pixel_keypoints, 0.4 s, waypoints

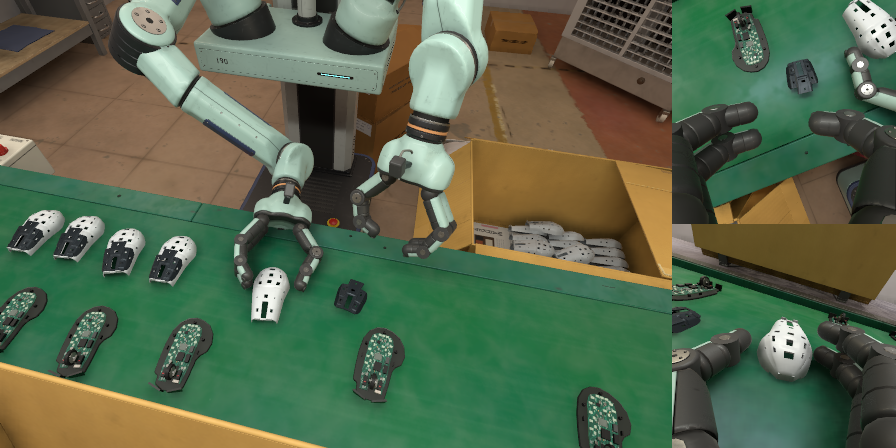R -110 94 657, -4 83 -56, -98 -15 -15, 71, tips 0 -48 176, 15 46 178, -15 46 178. L 91 31 614, -22 89 40, -85 -38 37, 48, tips 0 36 159, 15 -35 161, -15 -35 160. Camera 582, 2 -65 -76

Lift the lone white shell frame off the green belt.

R446496501460584501414574502t500505501i500495500m500495500 L575426500536516501572540500t500500500i500500500m500500500
